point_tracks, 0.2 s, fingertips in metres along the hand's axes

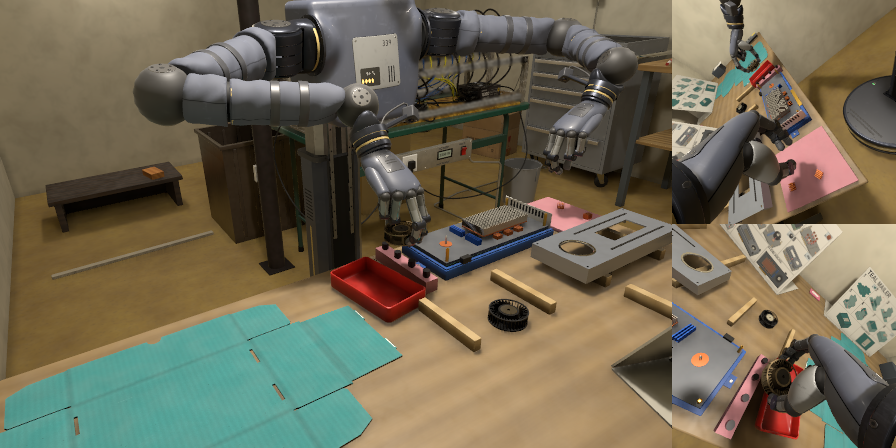R 111 10 828, 4 90 43, 52 34 -78, 52, tips 15 13 124, 24 80 125, 7 80 125, -10 42 56, -22 42 51. L 481 -124 1041, 4 90 43, 86 -25 45, 21, tips 15 -29 124, 24 -65 125, 7 -64 125, -10 -40 66, -22 -39 60. Base. Camera 468, -4 -90 -43
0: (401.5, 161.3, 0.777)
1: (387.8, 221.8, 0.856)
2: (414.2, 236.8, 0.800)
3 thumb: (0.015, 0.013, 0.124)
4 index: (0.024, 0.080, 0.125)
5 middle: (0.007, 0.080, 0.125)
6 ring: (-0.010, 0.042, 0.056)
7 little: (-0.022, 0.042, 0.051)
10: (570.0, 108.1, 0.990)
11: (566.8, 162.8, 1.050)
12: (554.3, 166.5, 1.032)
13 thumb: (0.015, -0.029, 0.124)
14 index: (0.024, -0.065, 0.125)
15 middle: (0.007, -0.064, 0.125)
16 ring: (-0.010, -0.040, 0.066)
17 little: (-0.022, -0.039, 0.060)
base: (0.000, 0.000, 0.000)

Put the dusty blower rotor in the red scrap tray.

0: (381.8, 171.8, 0.754)
1: (373.4, 234.1, 0.829)
2: (391.3, 248.0, 0.781)
3 thumb: (0.016, 0.030, 0.122)
4 index: (0.023, 0.072, 0.124)
5 middle: (0.007, 0.069, 0.123)
6 ring: (-0.011, 0.042, 0.056)
7 little: (-0.021, 0.041, 0.052)
10: (570.1, 108.5, 0.991)
11: (566.9, 163.1, 1.051)
12: (554.3, 166.8, 1.033)
16 ring: (-0.010, -0.040, 0.065)
17 little: (-0.021, -0.039, 0.060)
